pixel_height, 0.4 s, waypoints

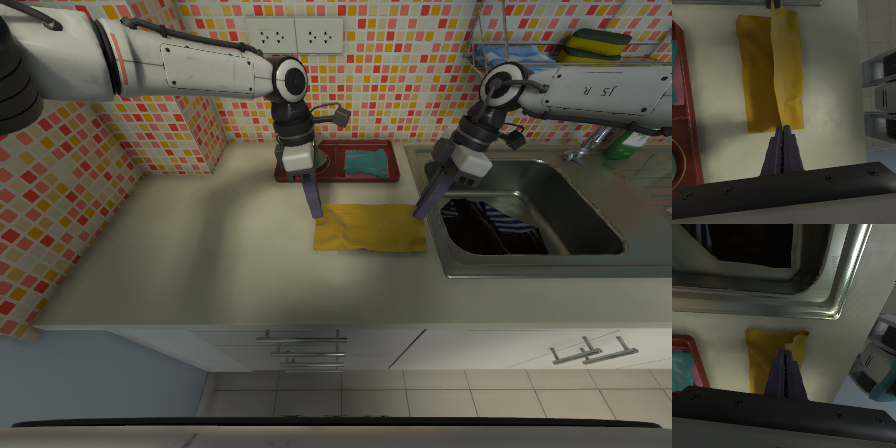R 187 396 365, -30 95 -13, -4 -15 -99, 2. L -43 396 367, 15 98 -14, 5 -15 -99, 2. Base. Head 0 50. Camera 470, 0 77 64, 100 0 0

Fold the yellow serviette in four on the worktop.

R413212042490500499501 L318211042490500500501 B500500500 E500500
